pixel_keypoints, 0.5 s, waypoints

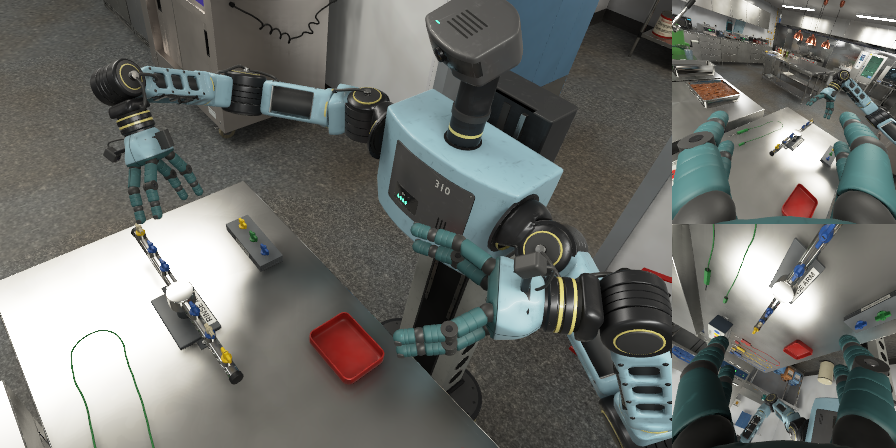R -301 -40 921, 32 91 26, 29 -35 89, 112, tips 19 -66 131, 19 66 131, -19 66 131, -19 -66 131. L 90 73 571, -96 -8 27, 21 -83 52, 112, tips 19 66 131, 19 -66 131, -19 -66 131, -19 66 131. Base. Camera 1738, 6 -71 -70

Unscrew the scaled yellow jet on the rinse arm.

R286351543277459594338421543t500500500i500500500 L690614500585521501570677500 B500500500
